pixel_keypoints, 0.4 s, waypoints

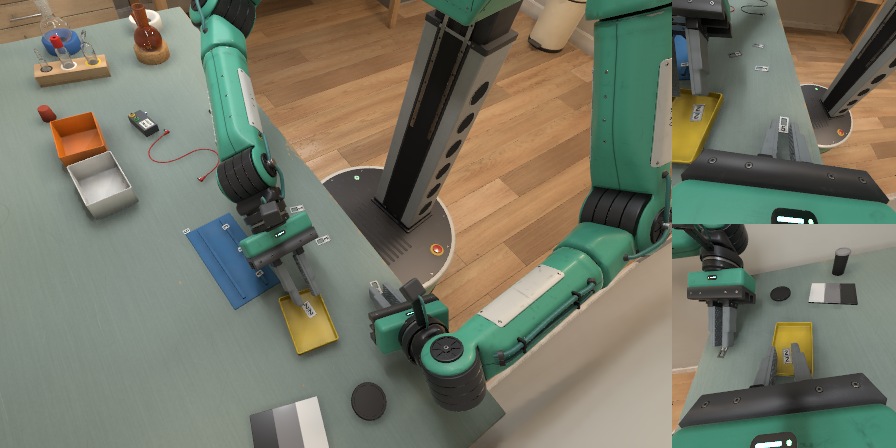R -50 112 636, 42 90 12, -81 44 -39, 21. L 78 118 677, -33 -32 89, 94 -23 27, 15. Camera 631, 9 -56 -82

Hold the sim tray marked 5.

R435500493479590493457609493 L580658494552596494537603496
